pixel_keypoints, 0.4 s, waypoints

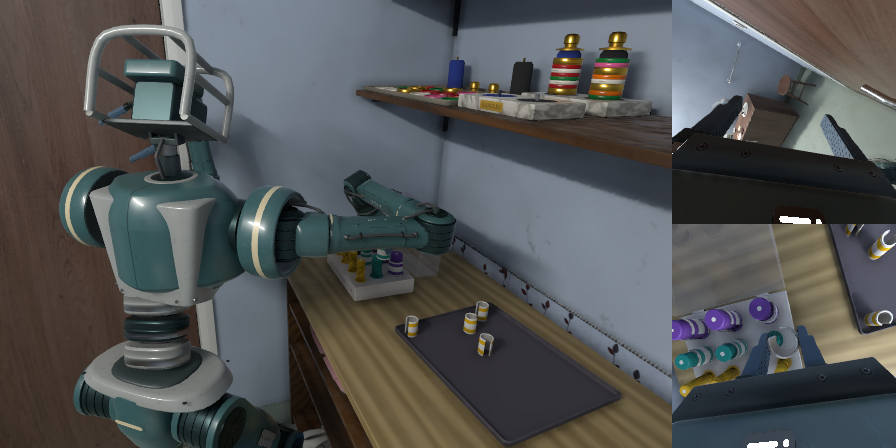R 139 63 1240, 39 81 45, 30 34 -89, 37. L -567 -220 1142, -88 48 -5, 34 68 65, 110. Base. Camera 667, 1 -93 -36

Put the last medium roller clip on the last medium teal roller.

R527474525538520521545530529 L325341500
